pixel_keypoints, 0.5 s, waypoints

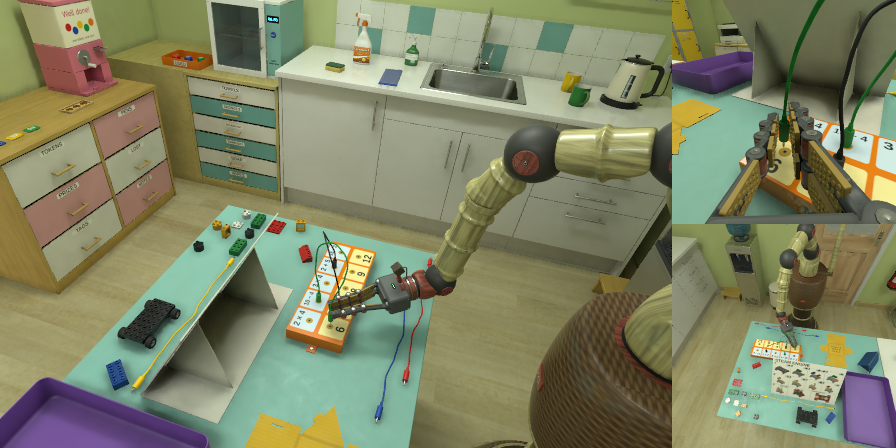R 3 214 1038, -96 26 -13, -26 -59 76, 12. Base. Camera 887, 6 -80 -60

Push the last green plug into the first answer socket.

R545612503501636509499627499
